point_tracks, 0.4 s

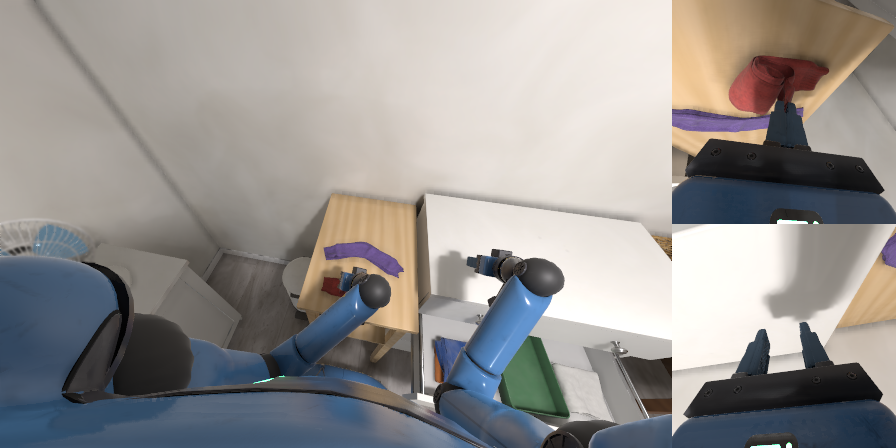R 430 117 669, 12 5 99, -98 -16 13, 44. L 37 183 728, -23 13 96, -95 -27 -19, 4. Base. Head 11 52. Camera 1054, 0 -62 -78
0: (504.2, 268.2, 0.550)
1: (490.4, 264.3, 0.665)
2: (467.8, 260.3, 0.673)
10: (358.5, 284.0, 0.612)
11: (342.9, 278.4, 0.726)
12: (349.7, 280.0, 0.730)
base: (0.000, 0.000, 0.000)
head: (0.200, 0.900)

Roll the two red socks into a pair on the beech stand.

0: (504.2, 268.1, 0.550)
1: (490.4, 264.2, 0.665)
2: (467.8, 260.3, 0.673)
10: (371.2, 289.6, 0.617)
11: (350.9, 280.2, 0.728)
12: (358.0, 281.9, 0.735)
